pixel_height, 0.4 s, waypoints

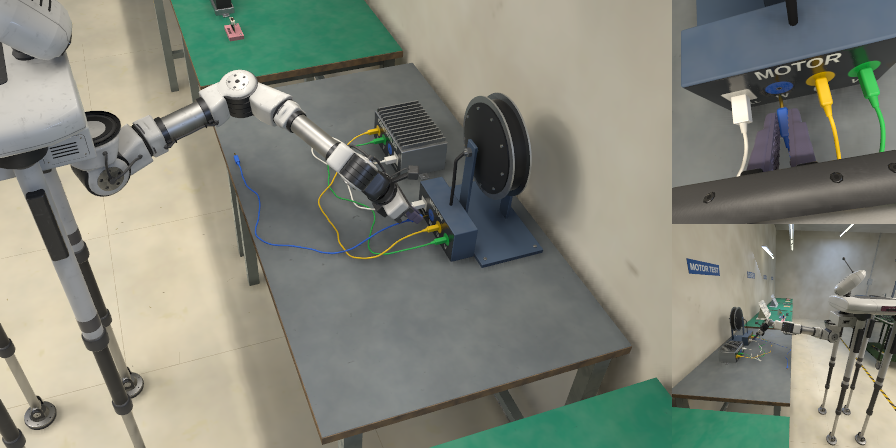R 179 1167 1268, 61 76 20, 31 0 -95, 11. Base. Camera 1222, -1 69 73, 100 1 0

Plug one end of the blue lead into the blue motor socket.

R420214054500499499489 B500500500
